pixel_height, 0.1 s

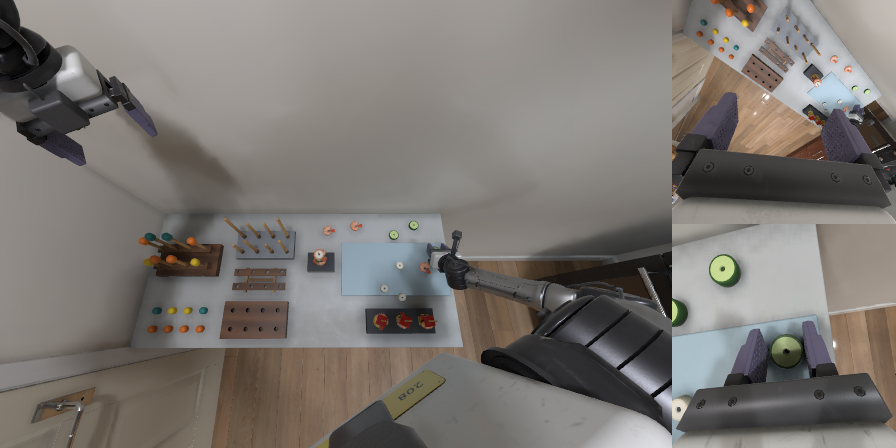R 379 893 246, -1 74 67, 100 0 1, 40. L -333 288 251, 0 100 0, 86 0 50, 94. Base. Head -30 69. Camera 925, 0 93 36, 100 0 0

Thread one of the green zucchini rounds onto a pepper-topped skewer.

R435248031499501500497 L110135637 B500500500
